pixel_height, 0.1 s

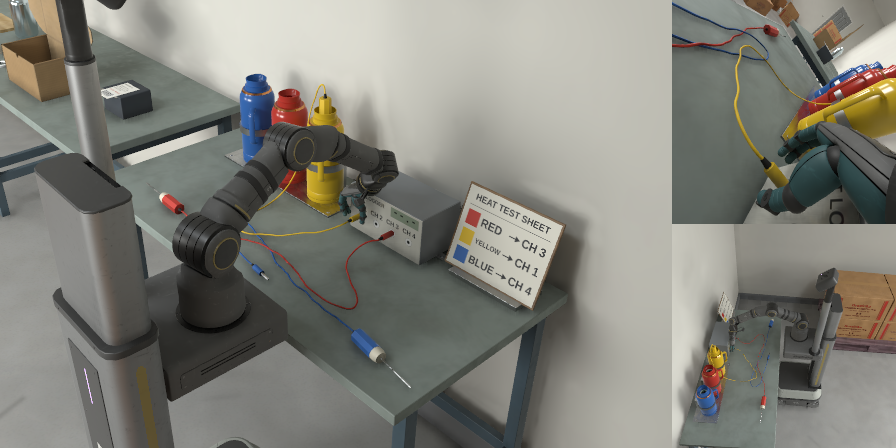R 54 1025 1672, 10 99 9, -68 0 73, 45, tips 13 11 105, 17 68 105, 3 68 105. Base. Camera 1083, 0 53 85, 100 -1 0

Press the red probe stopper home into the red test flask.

R347206091500505501499t500500500i500500500m499501500
